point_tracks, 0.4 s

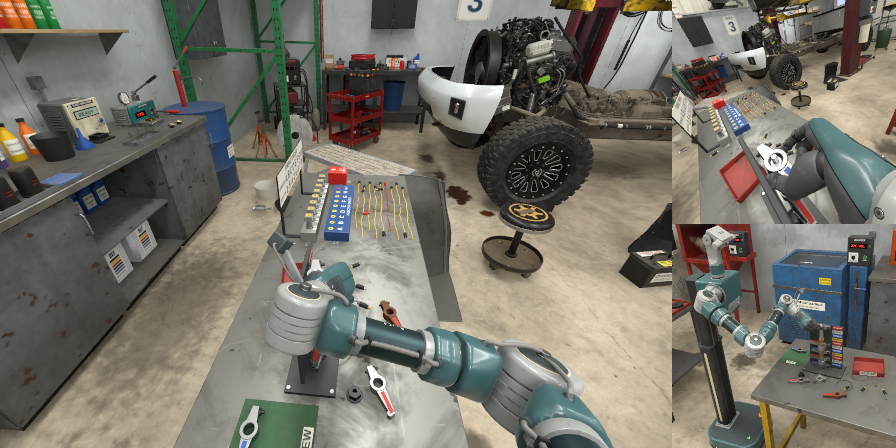R -36 112 607, -35 19 92, 87 -30 40, 18, tips 17 23 124, 17 67 126, 6 45 63, -10 43 56, -22 42 51. Base. Camera 1508, 0 -84 -55
0: (339.1, 276.2, 0.497)
1: (309.4, 281.0, 0.599)
2: (325.7, 274.1, 0.614)
3: (0.017, 0.023, 0.124)
4: (0.017, 0.067, 0.126)
5: (0.006, 0.045, 0.063)
6: (-0.010, 0.043, 0.056)
7: (-0.022, 0.042, 0.051)
base: (0.000, 0.000, 0.000)

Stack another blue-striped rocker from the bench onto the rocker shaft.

0: (338.7, 297.7, 0.526)
1: (313.7, 297.5, 0.631)
2: (323.0, 293.3, 0.640)
3: (0.020, 0.050, 0.116)
4: (0.019, 0.042, 0.116)
6: (-0.011, 0.043, 0.055)
